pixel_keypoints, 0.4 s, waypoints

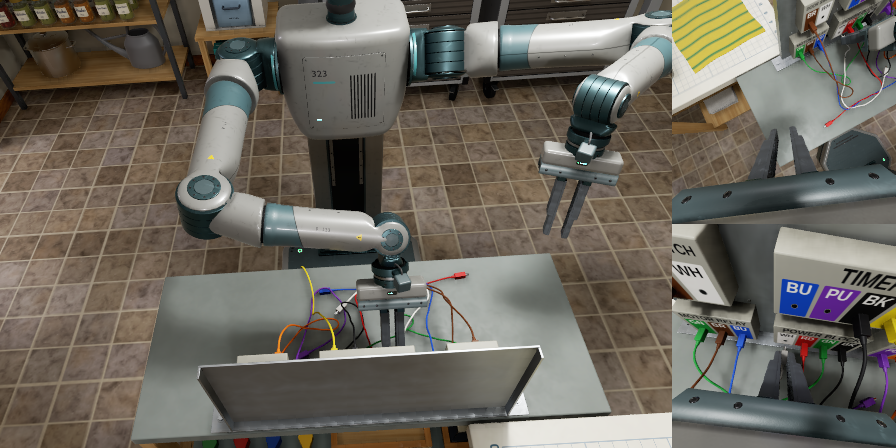R 114 267 989, 6 96 26, -100 6 1, 11. L 429 9 976, -5 84 55, -95 -20 23, 22. Base. Camera 1002, -5 -64 -77

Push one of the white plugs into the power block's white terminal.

R555624493563708493552708493 L737424500 B500500500
